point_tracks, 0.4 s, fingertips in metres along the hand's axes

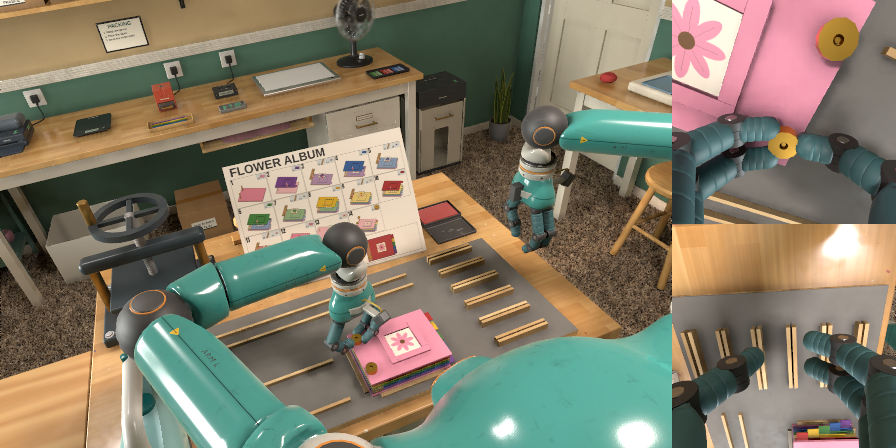R 369 26 941, 9 80 59, 34 54 -77, 30, tips 0 -24 145, 12 23 146, -12 23 147. L 39 220 894, 11 80 59, -75 45 -48, 10, tips 0 16 129, 12 -11 130, -12 -11 130. Base. Camera 1638, -10 -80 -59
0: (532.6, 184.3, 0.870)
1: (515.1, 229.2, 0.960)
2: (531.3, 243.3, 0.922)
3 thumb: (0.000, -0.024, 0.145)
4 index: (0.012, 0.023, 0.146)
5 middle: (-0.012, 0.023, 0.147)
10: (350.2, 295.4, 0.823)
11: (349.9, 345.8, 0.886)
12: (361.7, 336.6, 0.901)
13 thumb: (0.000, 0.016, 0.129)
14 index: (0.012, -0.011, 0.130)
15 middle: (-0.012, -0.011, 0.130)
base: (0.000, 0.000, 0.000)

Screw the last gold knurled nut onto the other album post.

0: (532.7, 184.3, 0.870)
1: (515.1, 229.2, 0.961)
2: (531.4, 243.4, 0.922)
10: (350.1, 294.5, 0.821)
11: (349.6, 346.0, 0.883)
12: (361.7, 334.8, 0.901)
13 thumb: (0.000, 0.019, 0.129)
14 index: (0.012, -0.013, 0.130)
15 middle: (-0.012, -0.013, 0.130)
